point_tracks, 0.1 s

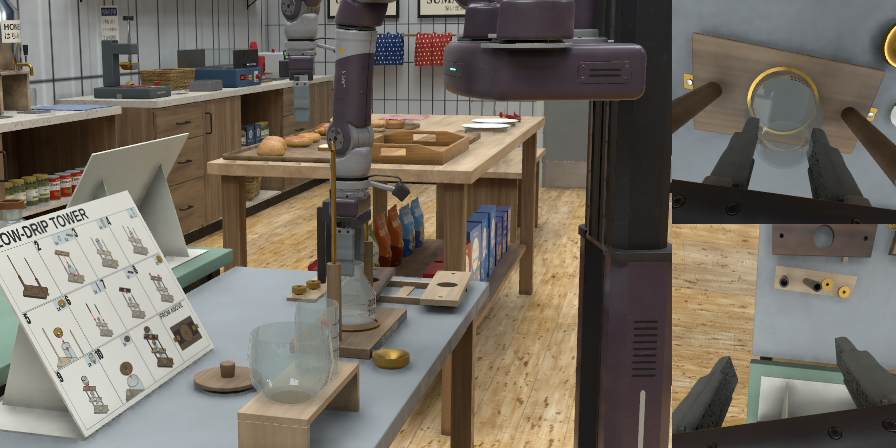R -71 -228 2225, 1 98 18, 1 18 -98, 94. L 25 72 1842, 0 98 18, -29 18 -94, 47. Base. Camera 527, -1 -98 -18
0: (300.2, 55.8, 2.204)
1: (301.6, 111.9, 2.282)
2: (300.5, 116.0, 2.169)
10: (349.4, 196.2, 1.820)
11: (344.0, 268.9, 1.810)
12: (354.8, 260.7, 1.873)
base: (0.000, 0.000, 0.000)

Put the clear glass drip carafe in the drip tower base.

0: (300.3, 55.9, 2.204)
1: (301.6, 111.9, 2.282)
2: (300.6, 116.1, 2.170)
10: (350.0, 197.8, 1.821)
11: (345.4, 269.9, 1.815)
12: (354.8, 262.6, 1.871)
